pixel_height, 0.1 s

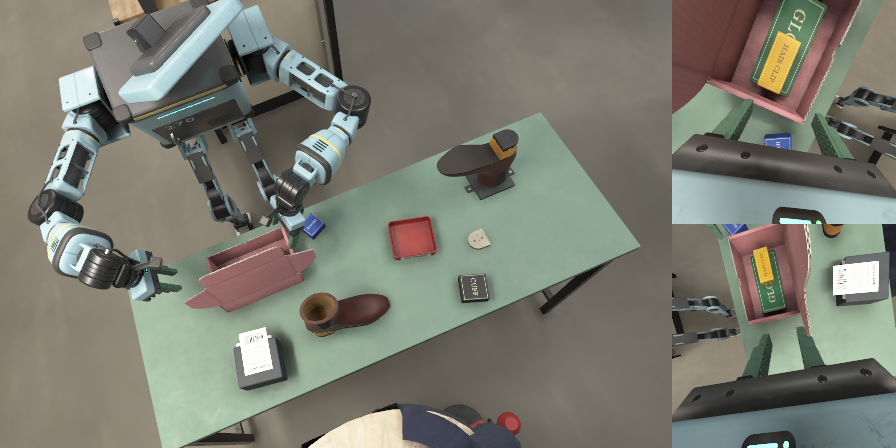R -526 1112 366, 37 92 15, 38 0 -93, 36. L -283 1258 548, -29 94 -20, -56 0 83, 83. Base. Camera 1376, -9 91 41, 99 10 0

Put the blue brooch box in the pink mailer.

R173294248500500499500 L296223103501486499507 B500500500
